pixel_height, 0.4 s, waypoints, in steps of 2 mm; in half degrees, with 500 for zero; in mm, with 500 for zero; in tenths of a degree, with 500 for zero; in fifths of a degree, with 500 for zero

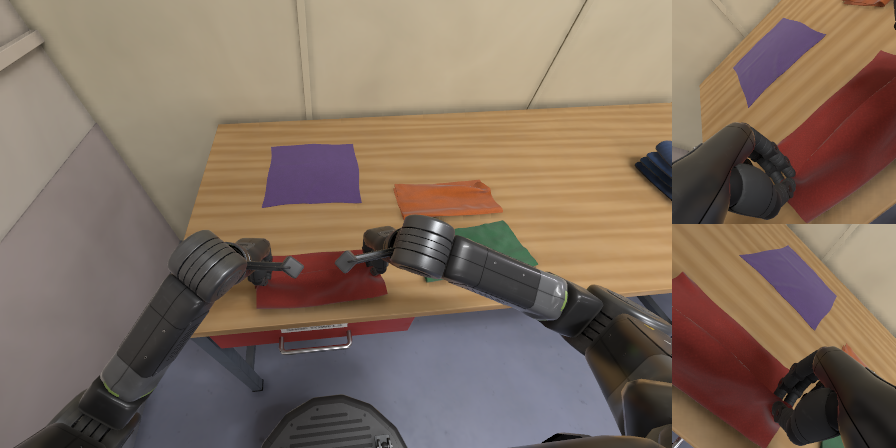R 81 516 305, 1 100 -7, -23 7 97, 0, tips 17 44 121, 21 58 124, 5 58 124, -13 55 122, -28 57 109. L -144 517 280, 0 100 -7, -2 -7 -100, 0, tips 15 -44 122, 20 -57 126, 4 -55 124, -13 -50 122, -27 -52 109. Base. Head -6 49. Camera 1389, 0 77 64, 100 0 0

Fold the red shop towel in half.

R370263421506505502500t500509496i499493498m500497499r500501500l500500500 L266272421506496500500t501488495i500512496m500503499r500500500l500500500 B500500500
